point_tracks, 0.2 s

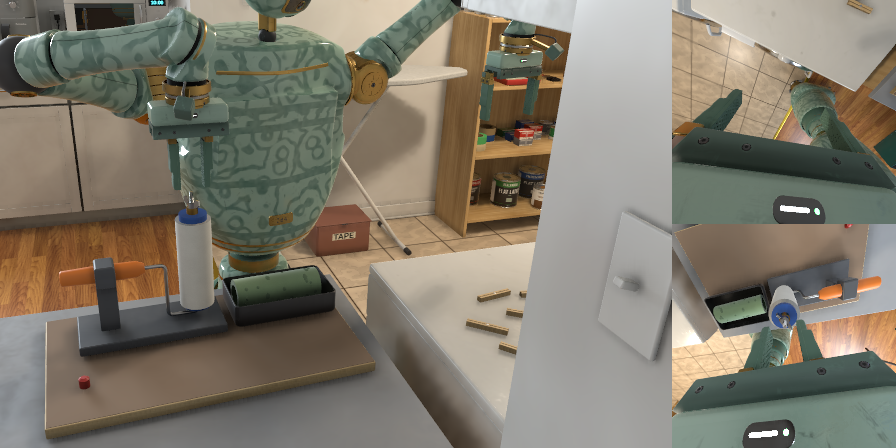R -223 -68 1032, -4 92 40, -93 12 -36, 34. L 352 -232 1376, -4 91 40, -86 18 -48, 110. Base. Camera 635, 4 -91 -40
0: (186.7, 101.6, 0.984)
1: (208.0, 177.0, 1.042)
2: (172.6, 180.2, 1.023)
10: (514.6, 50.6, 1.327)
11: (482.3, 113.2, 1.345)
12: (529.1, 107.1, 1.407)
base: (0.000, 0.000, 0.000)

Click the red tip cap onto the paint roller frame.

0: (179.4, 95.3, 0.970)
1: (201.2, 171.8, 1.028)
2: (165.4, 175.4, 1.007)
10: (514.6, 50.6, 1.327)
11: (482.2, 113.2, 1.344)
12: (529.1, 107.1, 1.406)
